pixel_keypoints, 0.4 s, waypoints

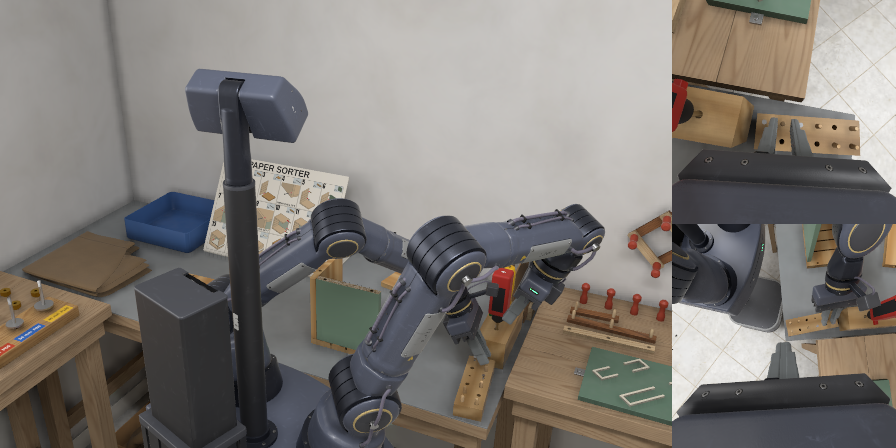R 330 174 1345, -38 73 56, 44 -39 81, 0. L 328 292 1578, 47 85 22, -35 41 -84, 18. Base. Camera 1019, 0 -90 -43

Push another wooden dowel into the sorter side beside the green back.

R706569500671640498673630502 L622641506644715507647699507 B500500500
